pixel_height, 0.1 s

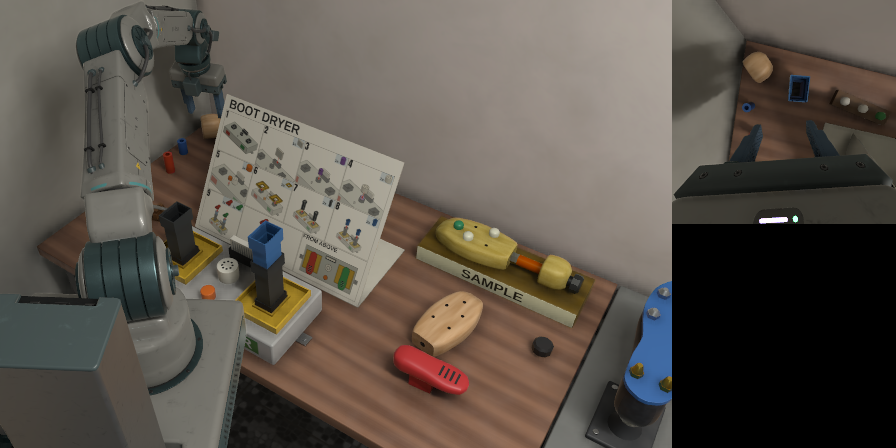R -293 901 1352, 4 99 14, 97 0 -26, 62. Base. Camera 1059, 0 68 73, 100 -1 0

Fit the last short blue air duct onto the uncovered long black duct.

R220108139503508499500 B500500500
